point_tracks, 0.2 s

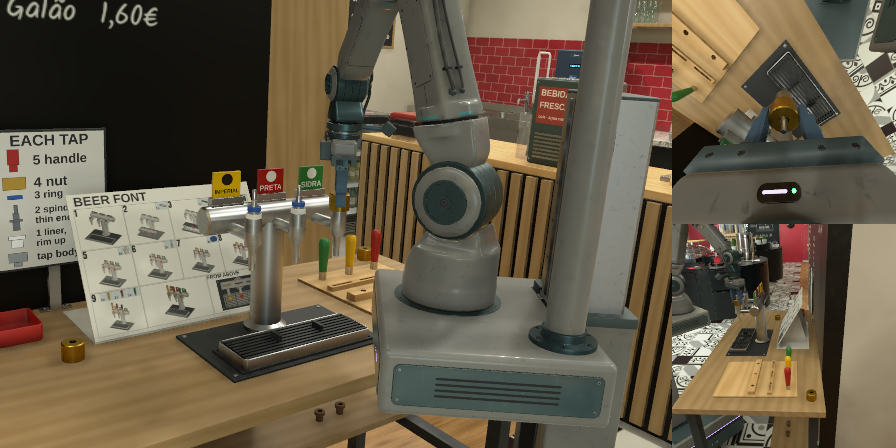R 8 -50 1390, -6 97 24, 3 24 -97, 40. Base. Camera 581, 6 -97 -24
0: (342.8, 137.5, 1.361)
1: (338.5, 194.6, 1.419)
2: (339.5, 200.9, 1.361)
base: (0.000, 0.000, 0.000)

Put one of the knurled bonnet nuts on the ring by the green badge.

0: (342.7, 138.6, 1.361)
1: (344.9, 196.8, 1.412)
2: (332.8, 200.6, 1.369)
